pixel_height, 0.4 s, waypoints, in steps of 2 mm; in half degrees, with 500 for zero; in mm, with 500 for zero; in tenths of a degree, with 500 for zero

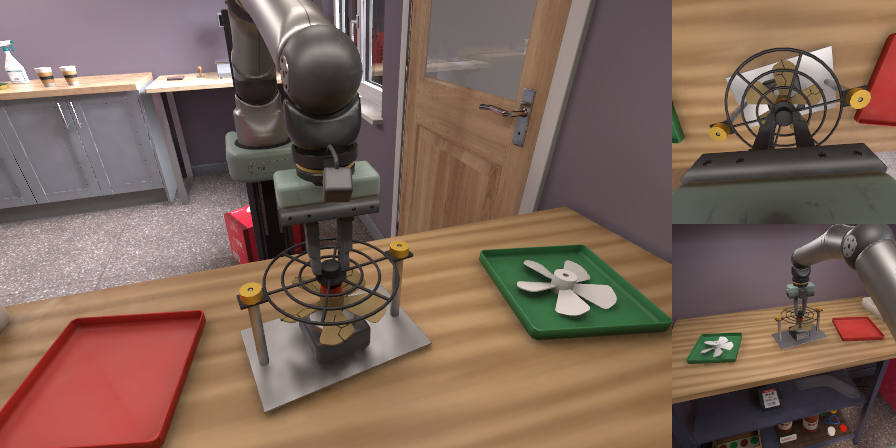R -16 268 370, 0 100 1, -97 0 -24, 25. Base. Camera 1258, -2 50 86, 100 3 0

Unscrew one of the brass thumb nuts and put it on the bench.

R330259496498501499475 B500500500
